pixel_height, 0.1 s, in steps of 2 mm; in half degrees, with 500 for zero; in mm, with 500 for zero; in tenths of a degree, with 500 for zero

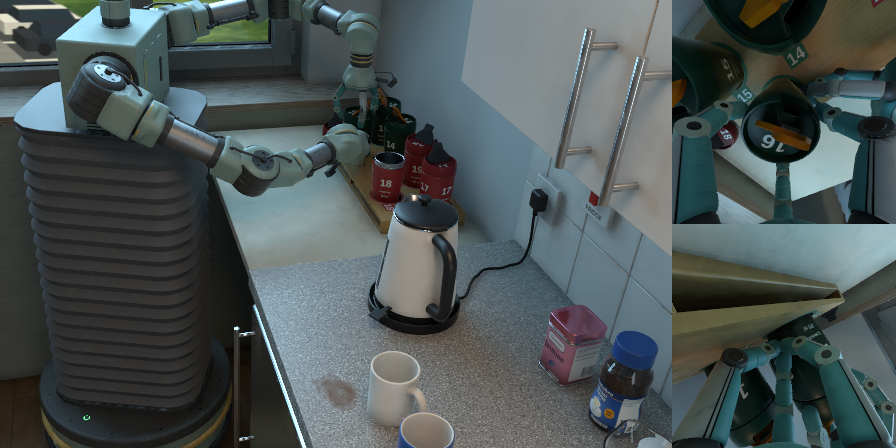R 118 907 1946, 20 46 87, -40 -77 50, 0, tips 0 -11 147, 10 -3 145, -2 1 142. L 112 833 1992, 1 100 1, 19 0 -98, 78, tips 0 46 145, 44 -27 145, -37 -23 145. Base. Camera 1827, 3 51 86, 100 -6 0

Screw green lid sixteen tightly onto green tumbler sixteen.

R357146460500500500500t500505498i495503500m497503503 L355121490500501501485t500472493i462523488m535522486 B500500500
